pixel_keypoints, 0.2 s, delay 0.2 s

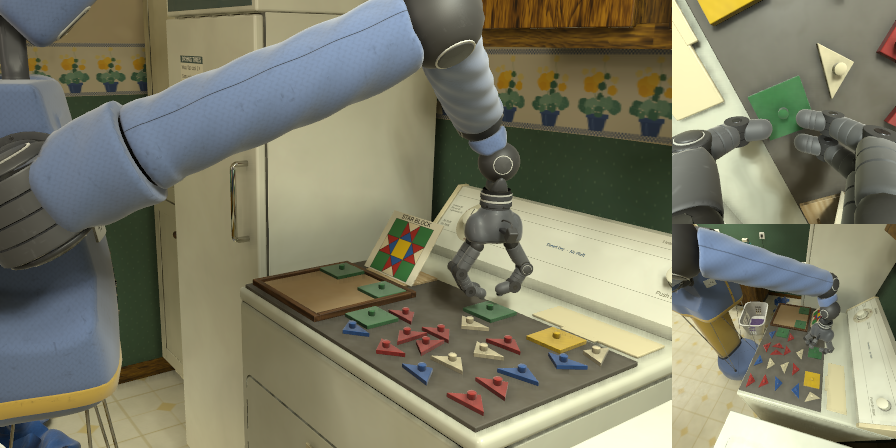R 301 138 1371, -1 97 26, -99 3 -15, 25, tips 0 -25 159, 15 22 160, -15 23 160. Base. Camera 523, 1 -97 -25

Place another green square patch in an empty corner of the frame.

R654519501659605501642606502t500506500i500496500m500495500 B500500500
